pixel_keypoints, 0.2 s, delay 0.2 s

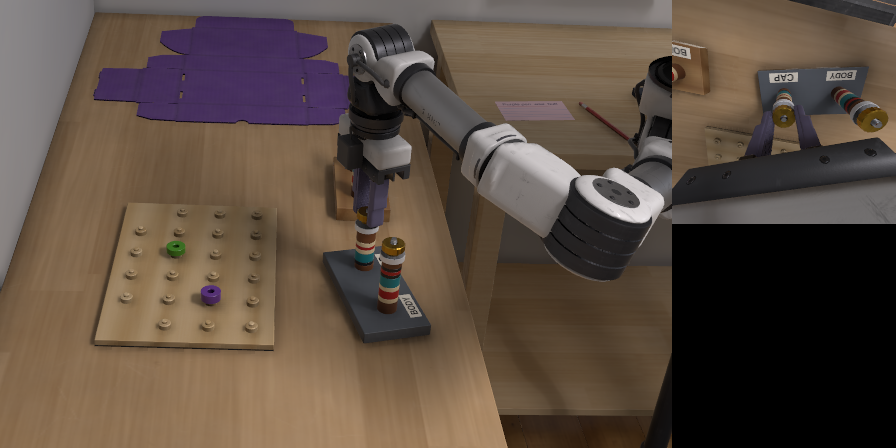R 43 -18 1482, -5 84 53, 46 50 -74, 28. Base. Camera 866, 6 -85 -52

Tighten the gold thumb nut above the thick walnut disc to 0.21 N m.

R538358500540462505522494495 B500500500
